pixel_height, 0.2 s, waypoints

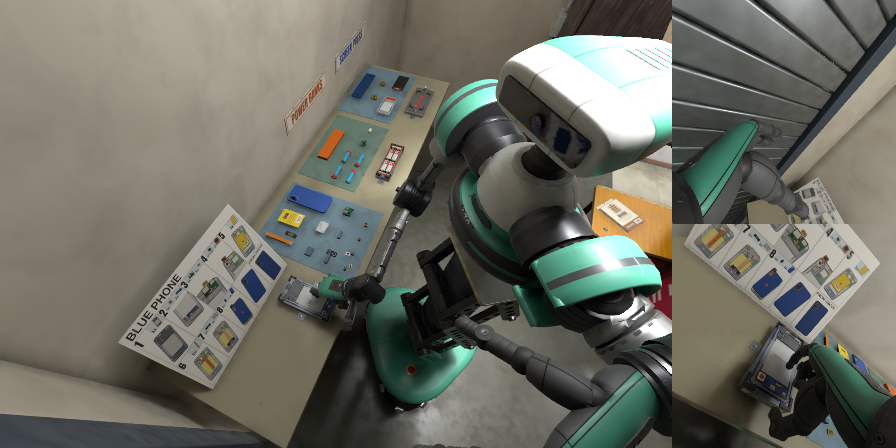R -38 961 351, -5 100 3, -90 -5 43, 41, tips 15 10 116, 15 87 118, 7 44 74, -10 40 66, -21 39 59. L 93 314 38, -81 40 42, 47 3 88, 96, tips 15 12 123, 21 -106 124, 4 -106 125, -13 -107 122, -28 -104 102. Base. Camera 1000, -2 83 55, 100 2 0

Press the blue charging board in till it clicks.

R331302041499500498499t500500500i500498500m500500499r500500500l501500500 L450386686 B500500500
